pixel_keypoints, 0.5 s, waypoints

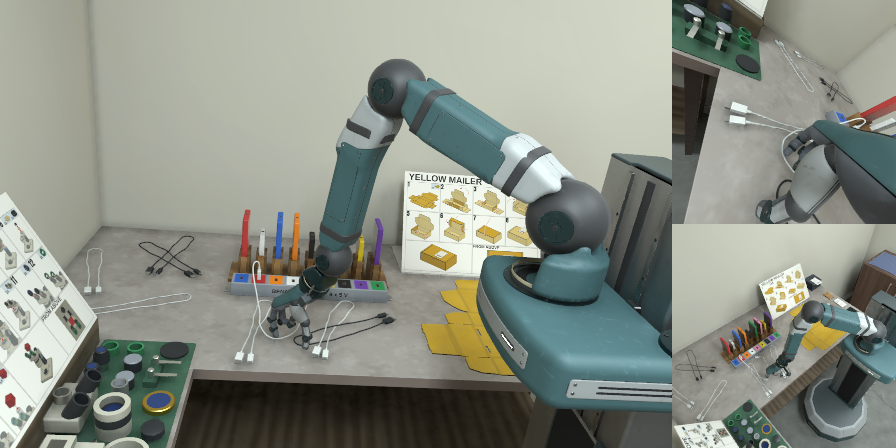R -101 250 1227, 2 96 29, -80 -16 58, 47, tips 15 4 123, 15 89 124, 7 44 74. Base. Camera 707, 10 -93 -37

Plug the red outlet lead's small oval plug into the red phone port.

R448608463465692464438679465t500500500i500500500m500500500 B500500500
